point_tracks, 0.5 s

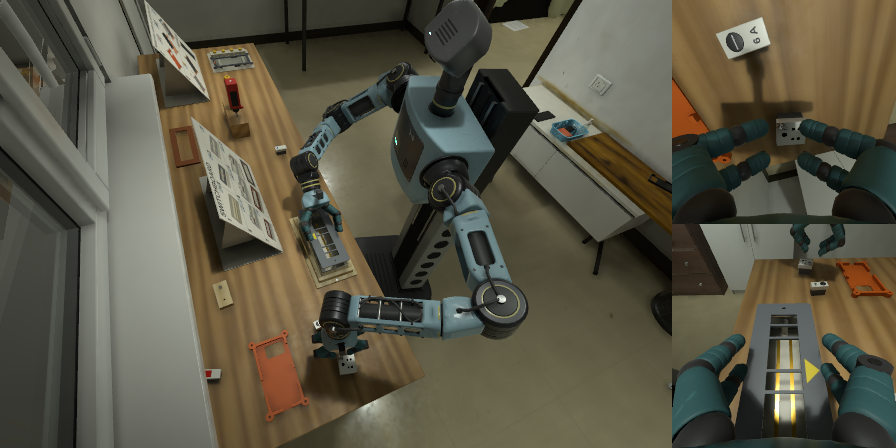R -38 26 1003, 27 96 4, -92 27 -28, 80, tips 19 -48 131, 19 48 131, -19 50 131, -19 -50 131. L 11 324 834, 4 65 76, 98 -16 8, 26, tips 19 21 109, 19 -21 109, -19 -21 109, -19 21 109. Base. Camera 933, 9 -57 -81
0: (312.3, 194.2, 0.999)
1: (337.6, 226.9, 1.017)
2: (307.9, 235.8, 0.989)
3: (0.019, -0.048, 0.131)
4: (0.019, 0.048, 0.131)
5: (-0.019, 0.050, 0.131)
6: (-0.019, -0.050, 0.131)
10: (337.7, 329.4, 0.743)
11: (348.0, 345.9, 0.836)
12: (330.8, 349.2, 0.833)
13: (0.019, 0.021, 0.109)
14: (0.019, -0.021, 0.109)
15: (-0.019, -0.021, 0.109)
16: (-0.019, 0.021, 0.109)
base: (0.000, 0.000, 0.000)

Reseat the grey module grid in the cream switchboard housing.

0: (312.4, 194.7, 1.000)
1: (337.6, 227.3, 1.019)
2: (307.8, 236.2, 0.990)
3: (0.019, -0.048, 0.132)
5: (-0.019, 0.006, 0.125)
6: (-0.019, -0.006, 0.125)
10: (331.6, 327.6, 0.745)
11: (343.5, 342.9, 0.840)
12: (328.9, 353.2, 0.825)
14: (0.019, -0.020, 0.109)
